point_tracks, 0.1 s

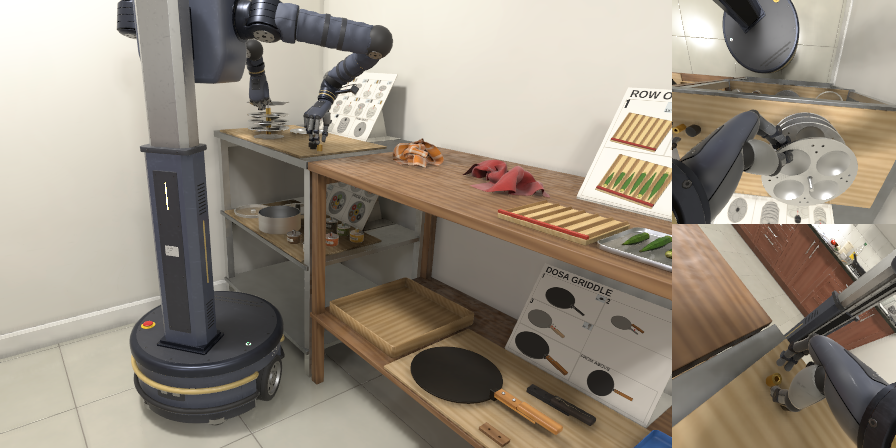R -57 -297 1681, -2 95 32, -55 26 -80, 32, tips 15 23 124, 24 71 126, 6 71 125, -10 40 66, -21 39 60. L -287 -469 1861, 17 24 96, 11 -97 22, 0, tips 15 -41 124, 23 -53 126, 6 -53 125, -10 -43 56, -22 -42 51. Base. Camera 1168, 2 -95 -33
0: (319.0, 103.3, 1.642)
1: (323.0, 137.5, 1.702)
2: (314.5, 139.3, 1.660)
3: (0.015, 0.023, 0.124)
4: (0.024, 0.071, 0.126)
5: (0.006, 0.071, 0.125)
6: (-0.010, 0.040, 0.066)
7: (-0.021, 0.039, 0.060)
10: (250.7, 86.5, 1.746)
11: (261.5, 99.9, 1.863)
12: (260.8, 104.6, 1.859)
13: (0.015, -0.041, 0.124)
14: (0.023, -0.053, 0.126)
15: (0.006, -0.053, 0.125)
16: (-0.010, -0.043, 0.056)
17: (-0.022, -0.042, 0.051)
base: (0.000, 0.000, 0.000)

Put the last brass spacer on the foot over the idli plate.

0: (318.9, 109.3, 1.650)
1: (322.9, 143.1, 1.710)
2: (314.4, 145.1, 1.668)
10: (250.7, 89.5, 1.753)
11: (261.3, 103.8, 1.869)
12: (260.5, 108.4, 1.864)
13: (0.023, -0.079, 0.101)
14: (0.019, -0.032, 0.115)
15: (0.005, -0.035, 0.115)
16: (-0.010, -0.043, 0.055)
